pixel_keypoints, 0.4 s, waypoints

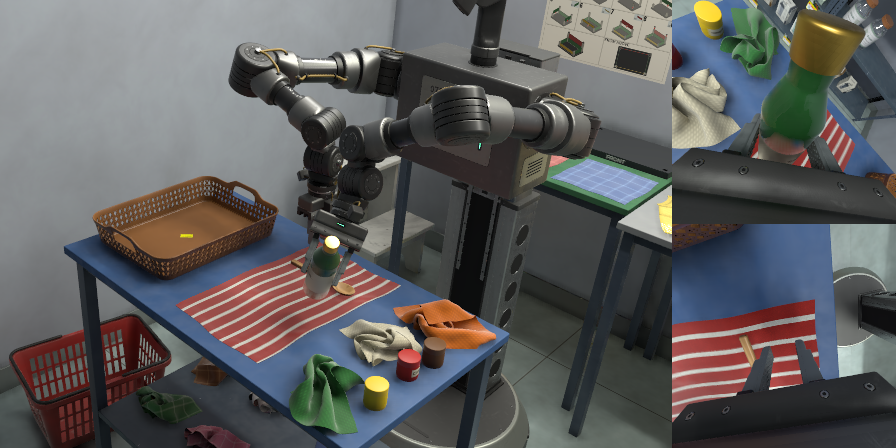R -43 33 1844, -7 88 46, 68 -30 67, 32. L -31 102 1549, -39 91 -11, -92 -39 5, 57. Base. Camera 947, 7 -88 -47

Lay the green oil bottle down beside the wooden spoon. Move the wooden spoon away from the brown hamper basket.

R481439523471510522486500522 L501479504467553516496567527 B500500500
